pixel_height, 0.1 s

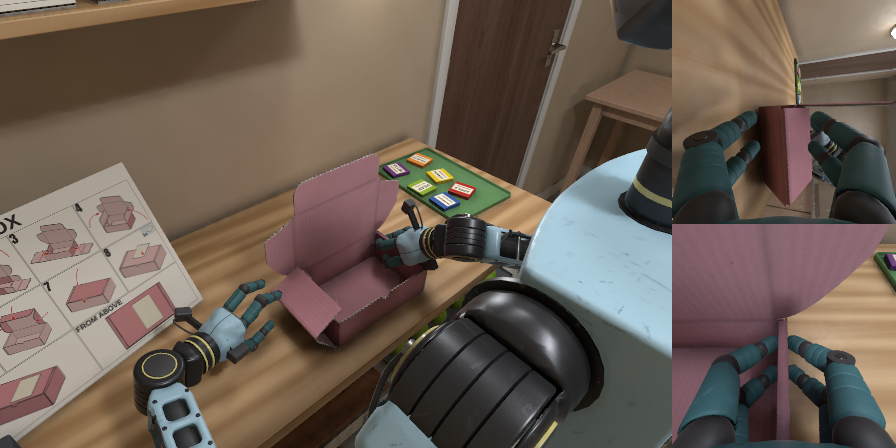R 116 611 708, -49 62 62, 78 0 63, 5, tips 19 -11 130, 19 10 131, -19 9 130, -19 -11 131. L -124 591 523, 52 22 83, 24 -96 11, 55, tips 19 36 131, 19 -36 131, -19 -36 131, -19 36 131. Base. Camera 659, 0 61 79, 100 -1 0

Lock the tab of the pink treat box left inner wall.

R387247047500500500495t500508497i500488495m500488495r500513494 L264305068496495496499t500500500i500500500m500500500r500500500 B500500500
